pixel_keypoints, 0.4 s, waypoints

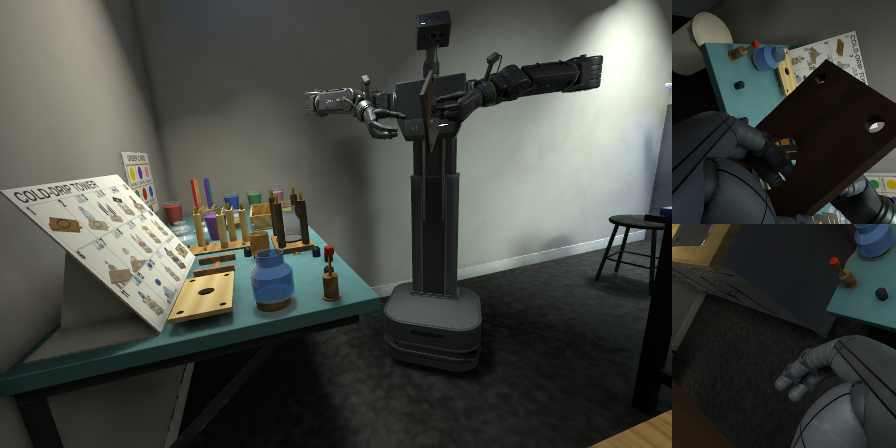R 170 -273 833, 88 27 -38, -44 75 -49, 57, tips 12 4 104, 20 74 105, 5 74 105, -9 34 55, -18 33 50. L 274 -327 838, -87 -11 48, 38 -79 49, 24, tips 13 -22 104, 19 -58 105, 5 -58 105, -9 -36 47, -18 -35 43. Base. Camera 1032, -7 -97 -24

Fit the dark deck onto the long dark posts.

R500327519538352570527368550t500500500i500500500m500500500r500500500l501500499 L631312537591342552590349556t501480493i499513496m499510496r500501500l500500500 B500500500
